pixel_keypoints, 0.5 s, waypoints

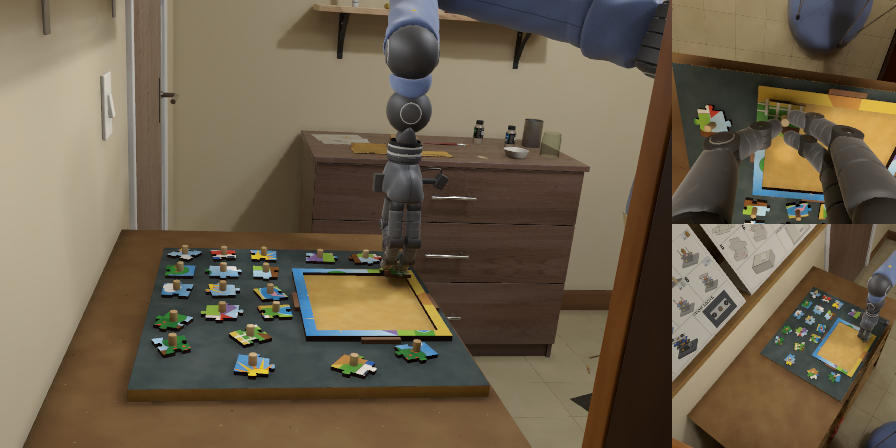R 103 59 1294, -8 95 29, 20 30 -93, 4, tips 0 -14 177, 15 14 178, -15 10 178. Base. Camera 510, 7 -95 -30

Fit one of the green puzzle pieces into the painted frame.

R562454501554548499557553503t500501499i500498500m500500500 B500500499
